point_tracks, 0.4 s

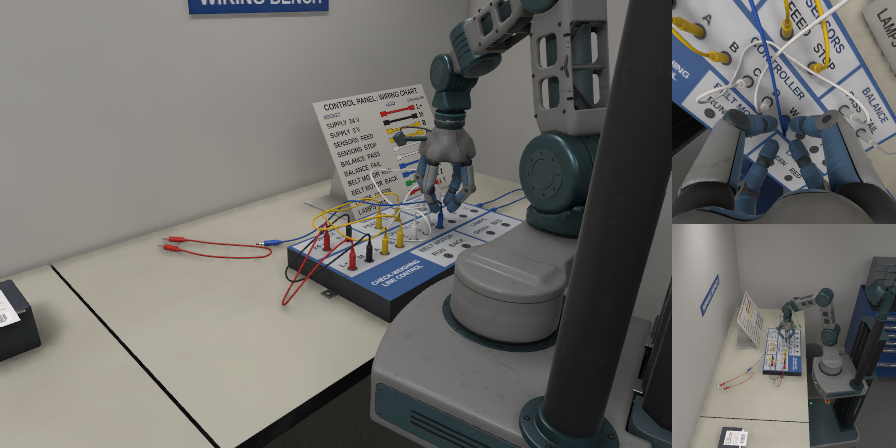R 221 -46 1072, 0 91 40, 68 -29 67, 29, tips 0 -25 158, 23 0 157, 0 23 157, -23 0 157. Base. Camera 1317, 0 -91 -41
0: (446.3, 144.6, 1.023)
1: (434.6, 203.8, 1.055)
2: (447.4, 197.7, 1.088)
3: (0.000, -0.025, 0.158)
4: (0.023, 0.000, 0.157)
5: (0.000, 0.023, 0.157)
6: (-0.023, 0.000, 0.157)
base: (0.000, 0.000, 0.000)

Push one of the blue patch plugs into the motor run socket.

0: (445.0, 120.4, 1.004)
1: (434.4, 180.9, 1.039)
2: (443.3, 176.5, 1.066)
3: (0.000, -0.020, 0.157)
4: (0.018, 0.000, 0.156)
5: (0.000, 0.018, 0.156)
6: (-0.018, 0.000, 0.156)
